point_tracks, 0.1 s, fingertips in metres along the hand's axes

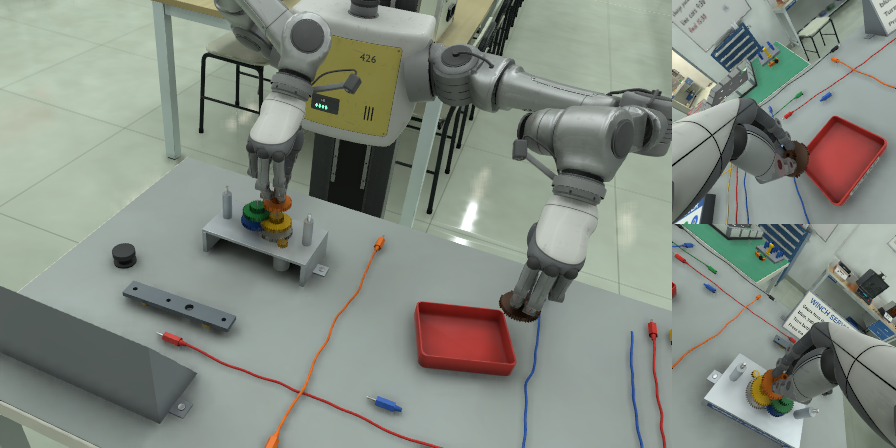R -92 -55 890, -11 78 61, -36 54 -76, 2, tips 17 40 135, 26 58 136, 7 60 135, -10 45 64. L 262 99 770, -11 78 61, 36 -54 76, 9, tips 16 -37 134, 26 -63 136, 7 -61 135, -11 -46 63. Camera 648, 11 -79 -61
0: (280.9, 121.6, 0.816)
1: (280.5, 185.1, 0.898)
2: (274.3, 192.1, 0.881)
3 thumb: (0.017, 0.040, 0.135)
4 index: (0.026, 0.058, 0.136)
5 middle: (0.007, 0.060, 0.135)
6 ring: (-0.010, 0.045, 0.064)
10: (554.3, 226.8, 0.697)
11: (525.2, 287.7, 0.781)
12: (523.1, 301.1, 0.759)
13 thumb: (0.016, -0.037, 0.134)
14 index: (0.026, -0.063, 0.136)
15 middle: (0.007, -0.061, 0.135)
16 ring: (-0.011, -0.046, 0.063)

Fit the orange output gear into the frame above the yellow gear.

0: (281.7, 123.6, 0.817)
1: (280.9, 187.2, 0.899)
2: (275.4, 193.4, 0.884)
3 thumb: (0.016, 0.047, 0.133)
4 index: (0.025, 0.055, 0.134)
5 middle: (0.007, 0.056, 0.134)
6 ring: (-0.010, 0.044, 0.064)
10: (554.3, 227.1, 0.697)
11: (524.9, 290.0, 0.778)
12: (523.4, 299.2, 0.762)
13 thumb: (0.019, -0.044, 0.132)
14 index: (0.025, -0.058, 0.134)
15 middle: (0.007, -0.058, 0.134)
